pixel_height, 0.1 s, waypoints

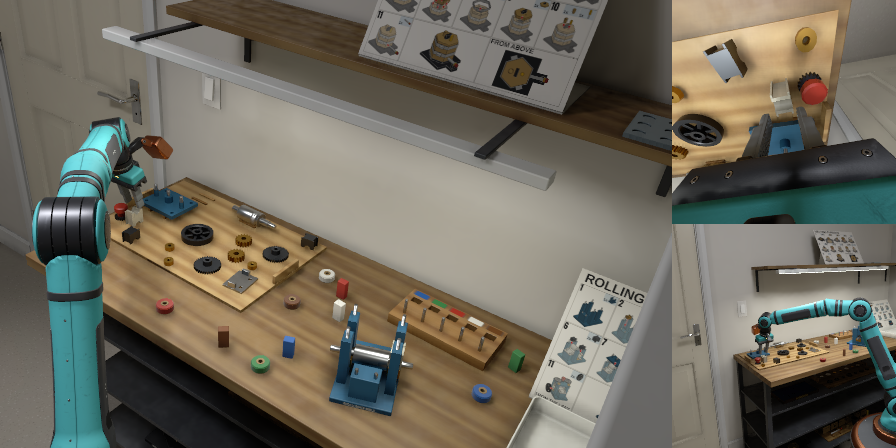R -479 932 1530, 13 97 22, -86 0 50, 35. Base. Camera 1014, 5 53 85, 100 -9 0

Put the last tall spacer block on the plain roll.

R133201077500500501501 B500500500
